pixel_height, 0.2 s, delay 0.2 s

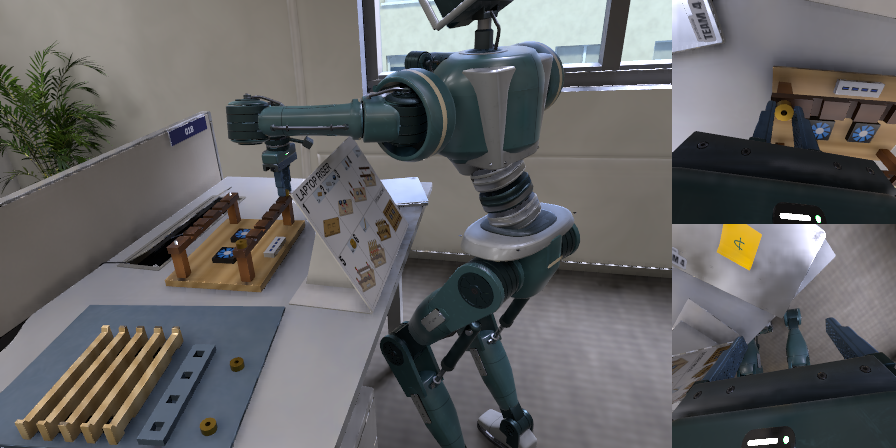R 214 396 1395, 0 100 0, 76 0 64, 110. L -187 477 1256, 0 100 1, -38 1 -92, 24. Base. Camera 605, -4 43 90, 100 9 0

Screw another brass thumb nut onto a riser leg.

R418135209 L283189127501607501491 B500500500
